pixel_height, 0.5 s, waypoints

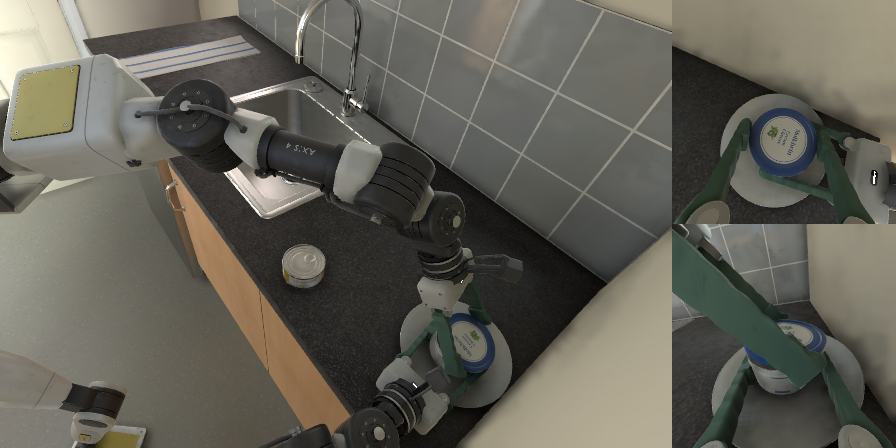R 268 612 278, 72 23 65, 67 0 -74, 85. L 272 567 271, 45 83 -33, -59 0 -81, 99. Camera 637, 7 74 67, 100 -9 0

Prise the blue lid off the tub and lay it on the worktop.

R453345029499500502515 L457304099500500500489
